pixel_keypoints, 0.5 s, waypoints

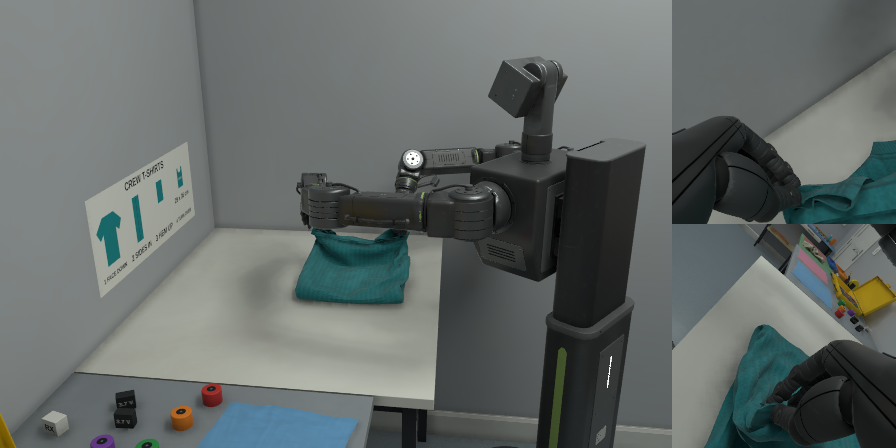R 193 19 1854, 0 96 27, -37 25 -89, 0, tips 12 42 101, 19 49 106, 3 45 104, -11 41 102, -23 42 92. L -53 4 1904, 1 88 48, 10 48 -87, 0, tips 12 -36 104, 17 -45 105, 4 -45 106, -11 -39 102, -23 -40 92. Base. Camera 775, -3 -94 -34

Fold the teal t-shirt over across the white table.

R568468532568524534566528534t504522486i497479490m501493497r500500500l500500500 L485465537486521535486516534t505469481i500518491m500510495r500499500l500500500 B500500500
